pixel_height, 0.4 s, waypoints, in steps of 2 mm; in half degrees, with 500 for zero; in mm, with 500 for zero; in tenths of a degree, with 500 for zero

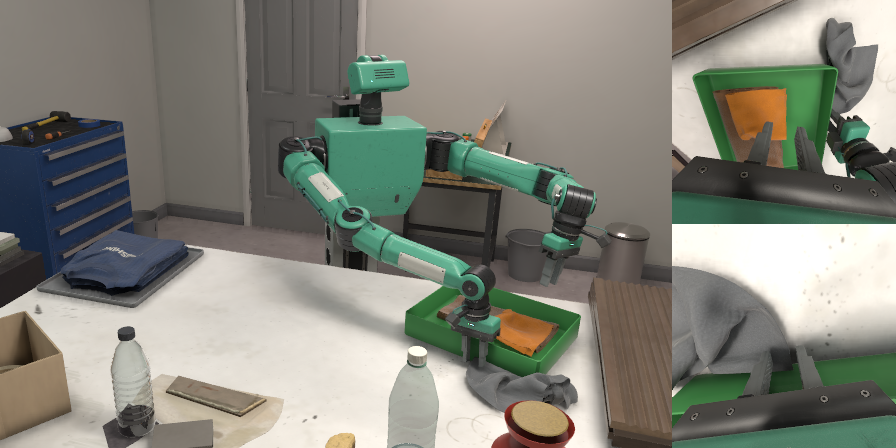R 360 860 1346, 6 100 -3, -78 6 62, 32. L 543 671 1411, -18 98 -3, -76 -16 -64, 29. Base. Camera 1687, 1 35 94, 100 -2 0

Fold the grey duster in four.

R473363407 L548279508 B500500500
